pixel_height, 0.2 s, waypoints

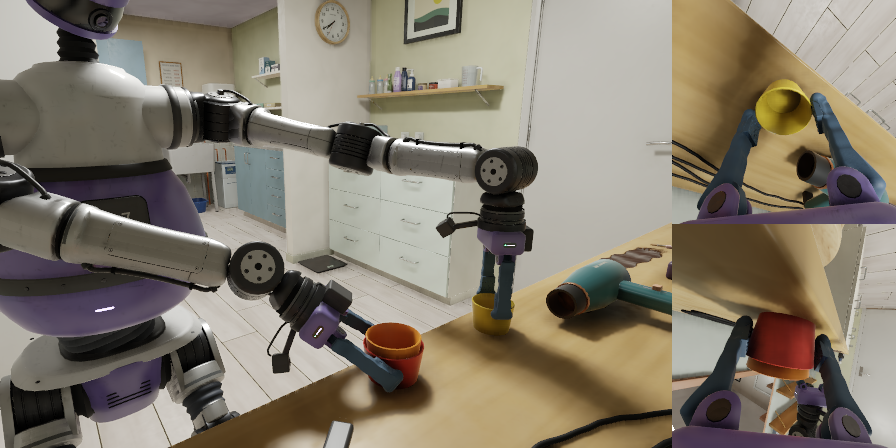R 65 308 483, 82 57 -5, 6 0 100, 75. L 255 282 607, 0 100 0, 6 0 100, 64. Camera 333, 0 25 97, 100 1 0

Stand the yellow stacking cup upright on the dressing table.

R385356025500500500496 L493298051500500500511
